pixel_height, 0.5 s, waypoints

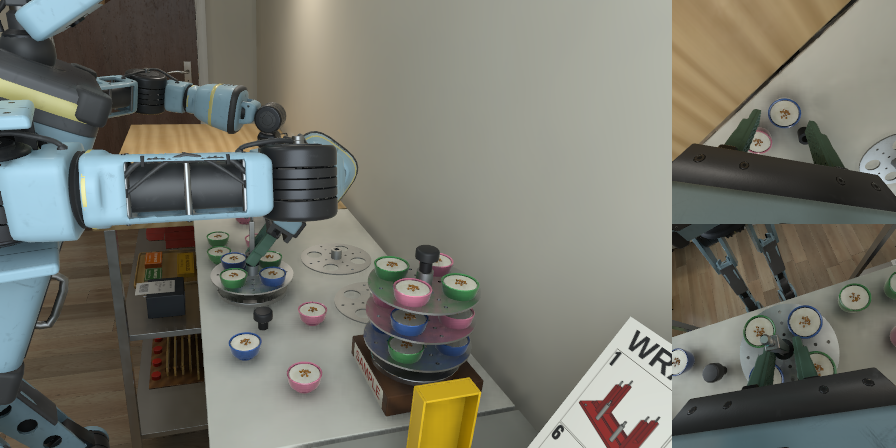R -140 431 894, -56 82 -10, -19 -1 98, 25. L -150 445 1277, 1 100 -1, 79 -1 -62, 63. Camera 507, 2 37 93, 100 -5 0

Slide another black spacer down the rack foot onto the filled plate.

R252255075500499501517 L270196062500501501500
